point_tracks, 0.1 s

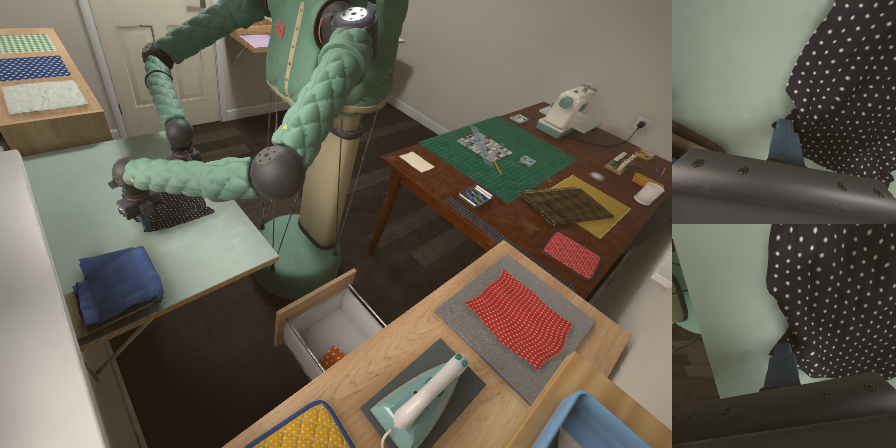R -557 -158 1264, -16 71 68, -61 47 -64, 0. L -610 4 1083, -17 71 68, 58 -49 65, 0. Base. Camera 1663, 16 -71 -69
0: (182.2, 153.8, 1.182)
1: (189.2, 180.0, 1.270)
2: (184.5, 182.1, 1.257)
10: (137.1, 195.8, 1.001)
11: (148.8, 222.7, 1.090)
12: (142.9, 225.8, 1.077)
base: (0.000, 0.000, 0.000)

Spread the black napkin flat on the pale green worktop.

0: (182.1, 154.1, 1.183)
1: (189.3, 180.1, 1.271)
2: (184.2, 182.4, 1.258)
10: (137.4, 196.2, 1.002)
11: (149.4, 222.9, 1.092)
12: (142.8, 226.3, 1.077)
